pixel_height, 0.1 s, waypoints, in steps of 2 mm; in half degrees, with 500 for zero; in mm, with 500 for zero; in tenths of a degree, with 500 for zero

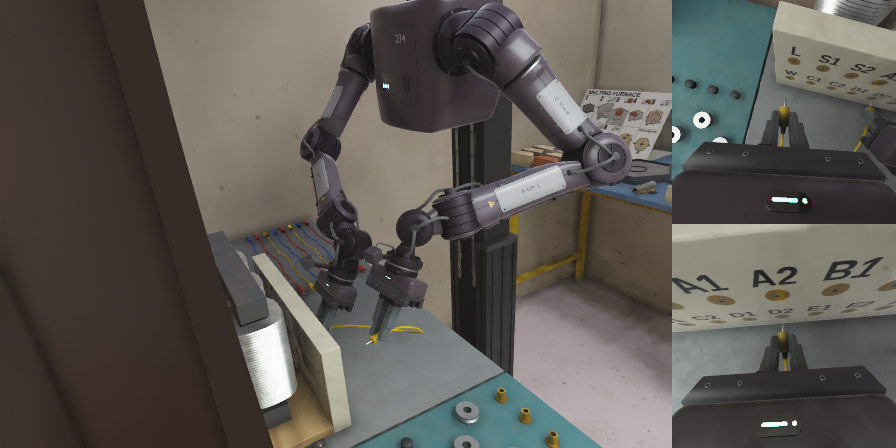R -111 602 847, -45 87 -21, -42 0 91, 13. L 18 521 701, -41 87 -28, -56 0 83, 13. Base. Camera 1485, -5 38 92, 99 12 0

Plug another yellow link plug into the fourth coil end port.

R313330442499501499487 L379331482500500500487 B500499500
